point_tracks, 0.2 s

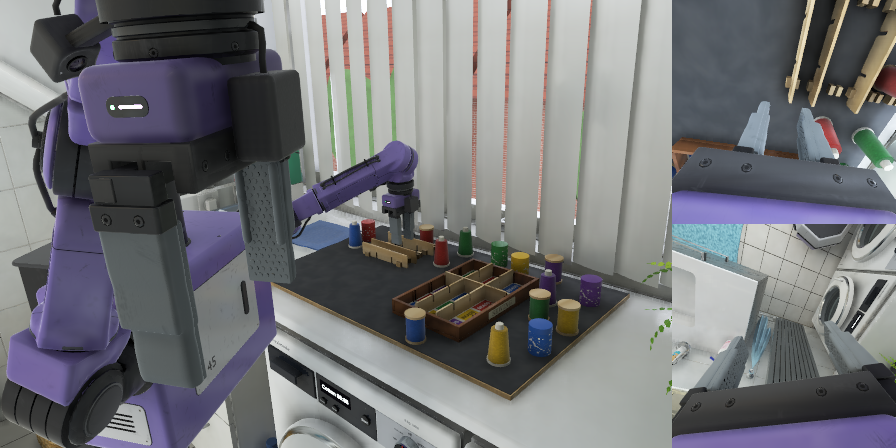R -56 40 285, 7 94 33, 32 -34 89, 94. L 175 33 1430, 8 94 33, 75 -27 61, 36. Base. Camera 622, -7 -94 -33
0: (190.9, 61.9, 0.245)
1: (162.8, 361.5, 0.235)
2: (273.1, 257.2, 0.336)
10: (399.7, 191.8, 1.391)
11: (408.7, 232.7, 1.447)
12: (394.3, 238.8, 1.413)
base: (0.000, 0.000, 0.000)

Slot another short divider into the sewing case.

0: (190.5, 62.1, 0.245)
1: (162.4, 362.0, 0.234)
2: (272.9, 257.5, 0.335)
10: (381.1, 183.5, 1.442)
11: (390.0, 223.2, 1.499)
12: (375.9, 228.9, 1.465)
